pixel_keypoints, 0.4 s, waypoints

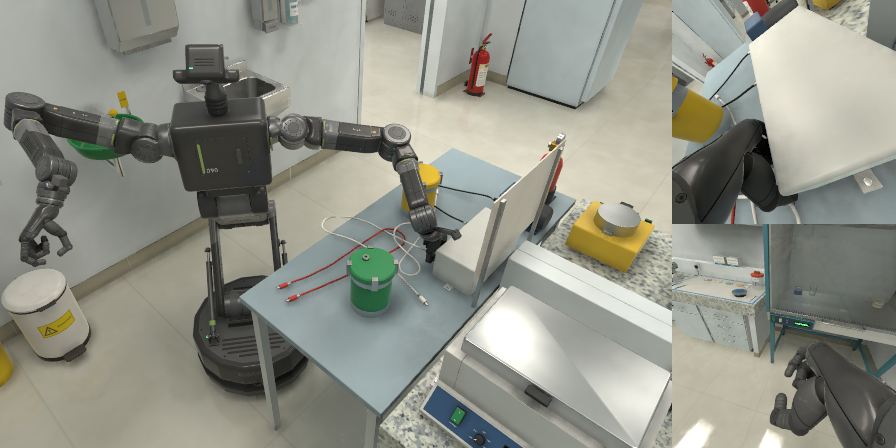R -682 91 1169, 36 90 26, -72 44 -53, 14, tips 17 26 106, 17 68 108, 6 43 74, -10 40 66, -21 39 59. L 320 113 1570, -3 86 52, -59 40 -70, 16, tips 16 -26 106, 17 -69 108, 6 -44 72, -10 -41 63, -21 -39 57. Base. Camera 1126, 0 -76 -64

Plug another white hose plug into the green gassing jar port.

R190491503227548499210562495t500500500i500500500m500500500r500500500l500500500 L597484480590536483594530478t500501500i500500500m500500501r500500502l500499502
